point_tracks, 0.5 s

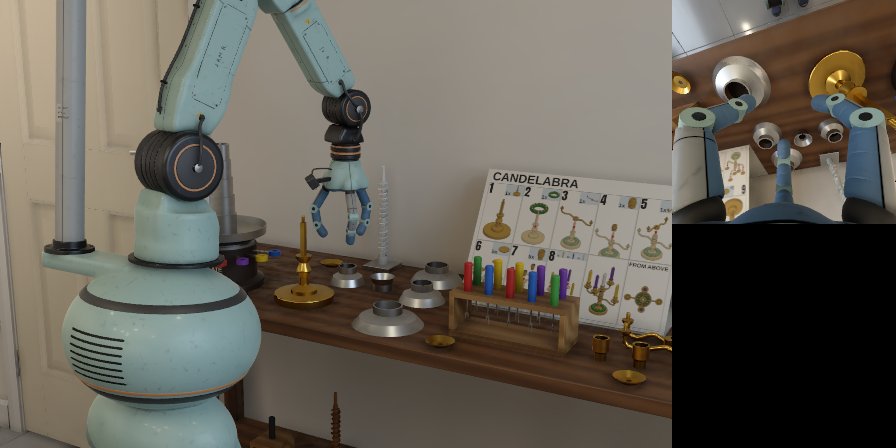R 17 17 1856, -1 97 24, -24 -23 94, 71, tips 0 -44 146, 37 21 146, -37 21 146. Base. Camera 626, 0 -97 -24
0: (344.3, 172.4, 1.827)
1: (349.3, 236.9, 1.813)
2: (338.2, 225.9, 1.898)
3: (0.000, -0.044, 0.146)
4: (0.037, 0.021, 0.146)
5: (-0.037, 0.021, 0.146)
base: (0.000, 0.000, 0.000)

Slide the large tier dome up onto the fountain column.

0: (379.9, 221.1, 1.800)
1: (385.6, 286.9, 1.786)
2: (373.0, 273.6, 1.871)
3: (0.000, -0.043, 0.146)
4: (0.038, 0.022, 0.146)
5: (-0.038, 0.021, 0.146)
